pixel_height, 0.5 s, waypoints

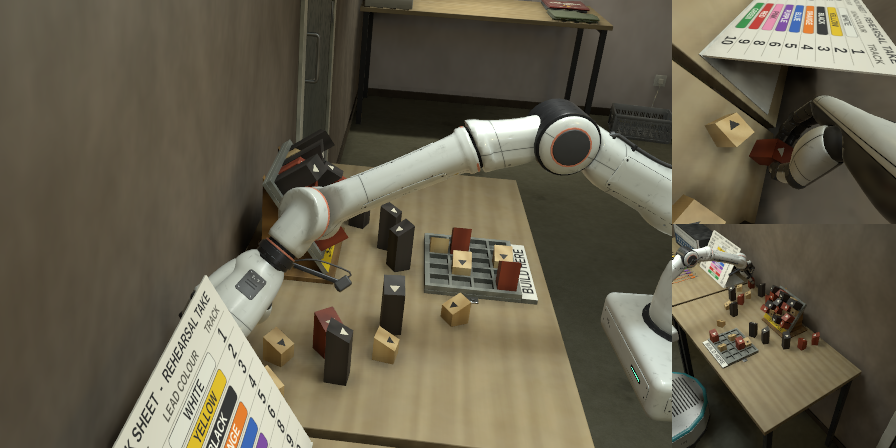R -164 746 1008, -46 87 19, -38 0 -92, 40, tips 21 34 177, 34 94 178, 9 97 178, -14 57 94, -30 56 85. Base. Camera 814, 3 44 90, 100 -6 0

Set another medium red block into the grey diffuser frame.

R209357068500500500480t502523494i498487497m500488497r500501497l500500497 B500500500
